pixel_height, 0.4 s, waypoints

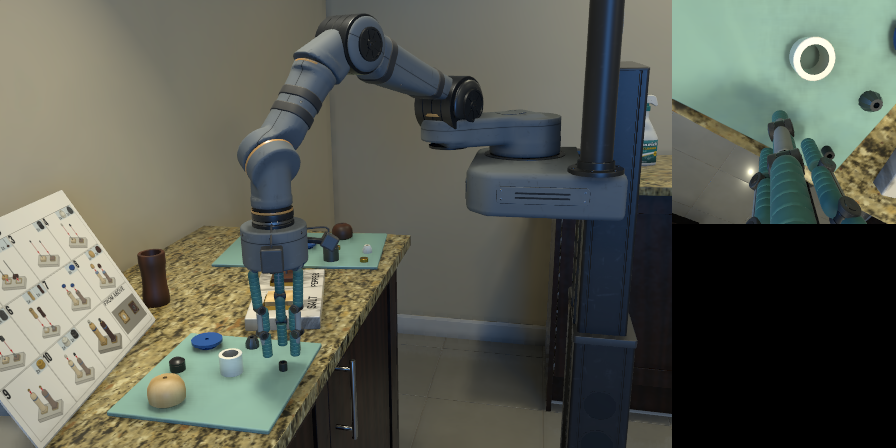R -104 460 948, 0 100 0, -88 0 48, 34. Base. Camera 512, -1 27 96, 100 4 0

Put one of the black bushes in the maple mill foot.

R282359025500500500500 B500500500
